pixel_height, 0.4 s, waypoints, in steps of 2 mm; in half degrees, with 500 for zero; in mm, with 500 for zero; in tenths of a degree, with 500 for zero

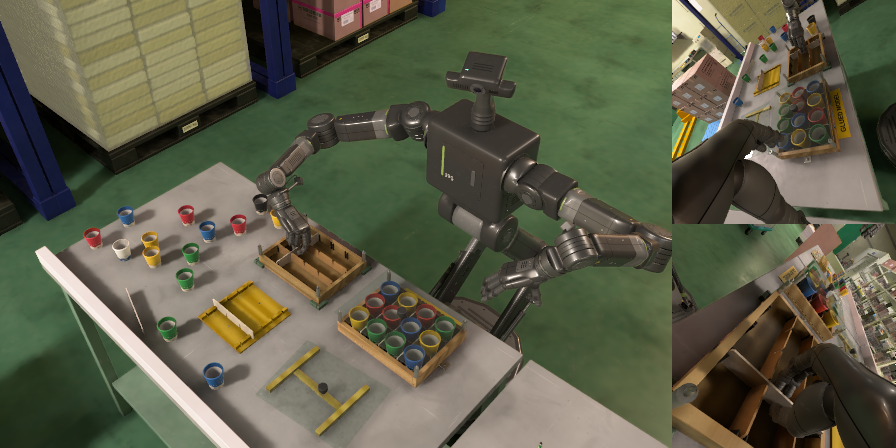R -168 1377 1443, -8 98 -21, 74 -8 -66, 13, tips 15 33 124, 23 61 125, 6 61 125, -10 39 63, -22 39 58. L 369 1147 1018, 0 100 0, 94 0 -34, 96, tips 15 12 123, 21 -106 124, 4 -106 125, -13 -107 122, -28 -104 102. Base. Camera 2265, -3 66 75, 100 4 0

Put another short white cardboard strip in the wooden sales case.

R295241457500513500501t500499500i500500500m500500500r500501502l501500502 L511295559500500500500 B500500500
